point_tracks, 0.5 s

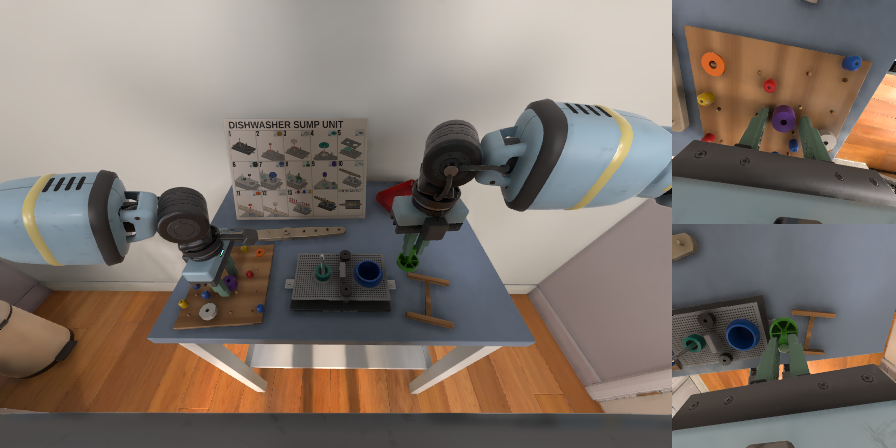R 156 50 454, 0 70 72, 100 -5 5, 14. L -247 131 513, 0 70 72, 0 72 -70, 43. Base. Head 0 46. Camera 489, 0 -69 -72
0: (430.0, 202.3, 0.368)
1: (403.8, 247.9, 0.453)
2: (420.1, 247.0, 0.455)
10: (205.5, 247.6, 0.427)
11: (222.4, 292.9, 0.491)
12: (231.6, 268.1, 0.535)
base: (0.000, 0.000, 0.000)
head: (0.001, 0.803)

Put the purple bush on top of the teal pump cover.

0: (380.7, 209.8, 0.365)
1: (364.7, 254.5, 0.449)
2: (378.6, 253.3, 0.452)
10: (205.4, 247.6, 0.427)
11: (222.4, 292.9, 0.491)
12: (231.6, 268.1, 0.535)
head: (0.000, 0.802)
